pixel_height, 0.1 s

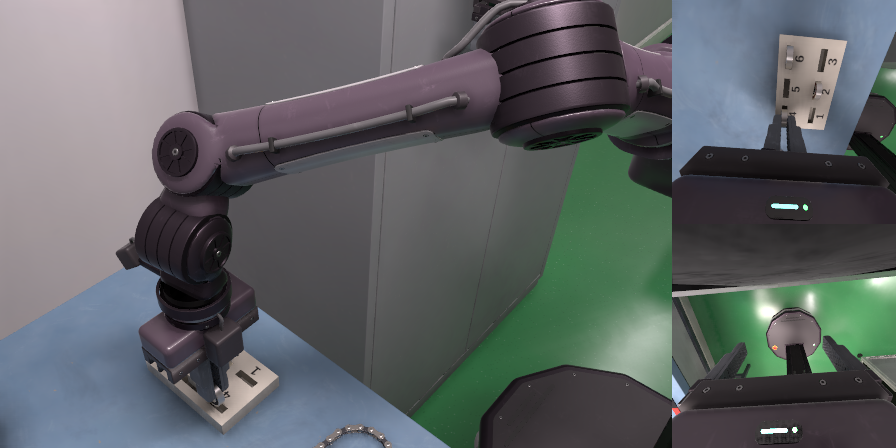R 248 419 926, 0 100 0, 67 0 74, 110. L -130 585 438, 0 100 0, 66 0 75, 8. Camera 640, 0 64 77, 100 -1 0

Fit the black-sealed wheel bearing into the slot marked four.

R498048221500500500500 L212385051499499500492
